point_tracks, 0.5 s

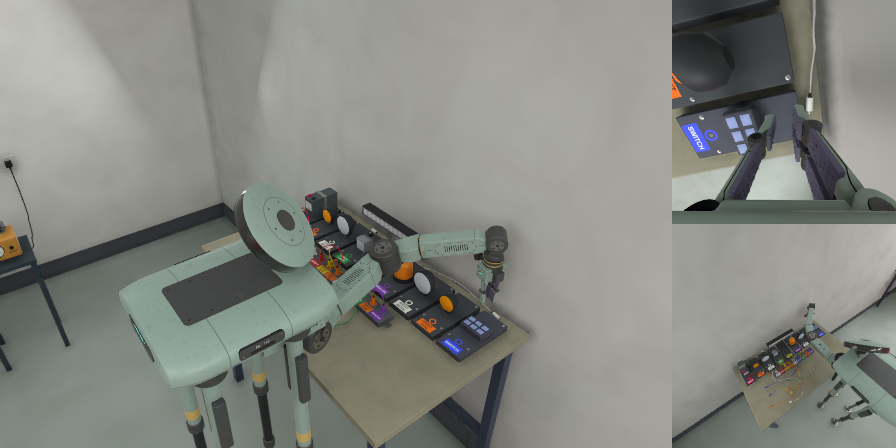R 523 251 1770, 4 82 57, 91 -26 31, 20. Base. Camera 1301, -1 -84 -55
0: (490.4, 268.7, 1.701)
1: (481.0, 297.2, 1.763)
2: (490.6, 293.7, 1.776)
base: (0.000, 0.000, 0.000)

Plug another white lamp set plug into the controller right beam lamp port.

0: (498.9, 273.4, 1.755)
1: (489.7, 301.0, 1.817)
2: (498.9, 297.5, 1.829)
